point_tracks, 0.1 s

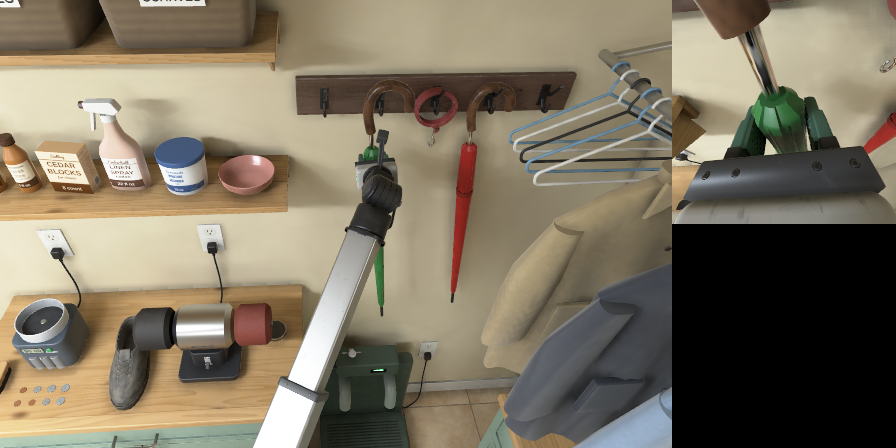R 93 -158 1167, -4 -51 86, 99 -11 -2, 46. Camera 1303, 2 -73 -69
0: (377.4, 181.0, 1.064)
1: (358.8, 161.8, 1.168)
2: (384.9, 158.8, 1.167)

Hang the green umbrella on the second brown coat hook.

0: (376.4, 177.6, 1.075)
1: (360.0, 158.7, 1.178)
2: (381.9, 156.0, 1.177)
